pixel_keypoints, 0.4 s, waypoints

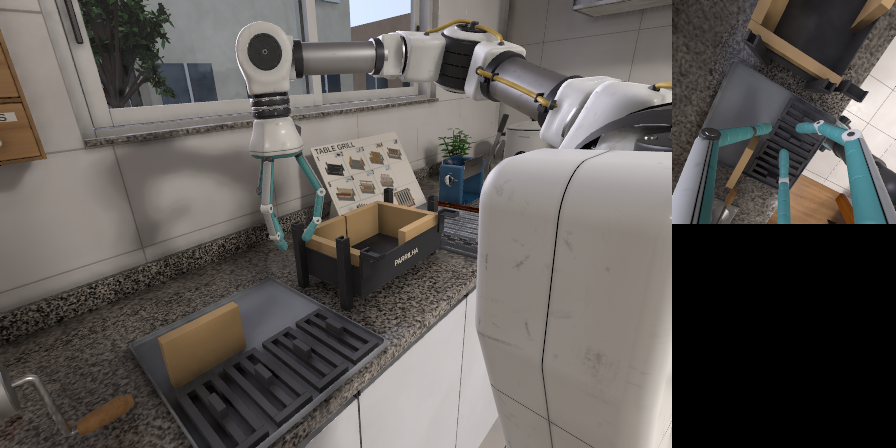R -81 24 610, 9 93 35, 70 19 -69, 42, tips 0 -28 199, 23 14 199, -24 14 199. Base. Camera 421, -7 -93 -35

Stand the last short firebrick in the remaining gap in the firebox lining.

R352487373360584390379606376t500500500i500500499m500500500 B500500500
